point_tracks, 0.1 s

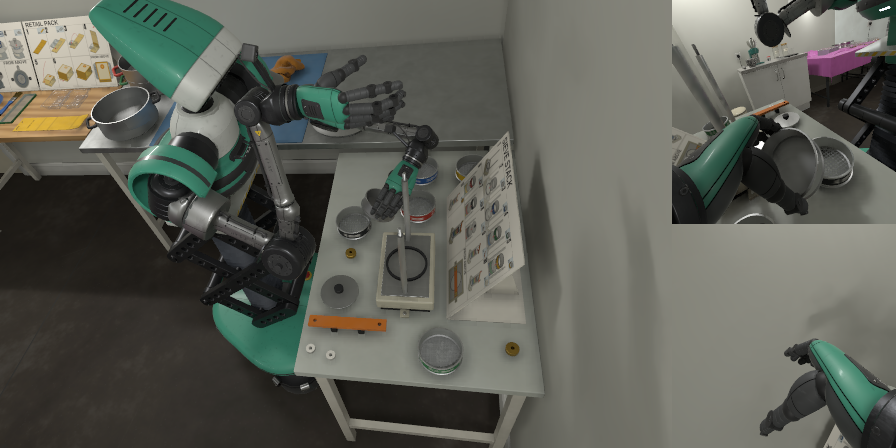R 68 -244 760, 87 -48 13, 44 62 -65, 96, tips 15 -12 123, 21 106 124, 4 106 125, -13 107 122, -28 104 102. L 130 -64 1343, -37 65 66, 36 -56 75, 96, tips 14 15 122, 21 -103 124, 4 -103 125, -12 -99 122, -28 -99 105. Base. Camera 1113, -16 -63 -76
0: (312.2, 106.5, 0.745)
1: (359.6, 59.9, 0.798)
2: (394.8, 88.8, 0.722)
3: (0.015, -0.012, 0.123)
4: (0.021, 0.106, 0.124)
5: (0.004, 0.106, 0.125)
6: (-0.013, 0.107, 0.122)
7: (-0.028, 0.104, 0.102)
10: (399.3, 170.8, 1.264)
11: (385.7, 190.7, 1.387)
12: (374.1, 211.6, 1.300)
13: (0.014, 0.015, 0.122)
14: (0.021, -0.103, 0.124)
15: (0.004, -0.103, 0.125)
16: (-0.012, -0.099, 0.122)
17: (-0.028, -0.099, 0.105)
base: (0.000, 0.000, 0.000)

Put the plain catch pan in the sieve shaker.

0: (311.8, 106.2, 0.745)
1: (359.3, 59.7, 0.798)
2: (394.4, 88.6, 0.722)
10: (388.8, 172.8, 1.241)
11: (374.8, 194.1, 1.360)
12: (372.0, 217.3, 1.279)
13: (0.014, -0.008, 0.126)
14: (0.020, -0.084, 0.127)
15: (0.004, -0.099, 0.126)
16: (-0.012, -0.097, 0.122)
17: (-0.028, -0.099, 0.106)
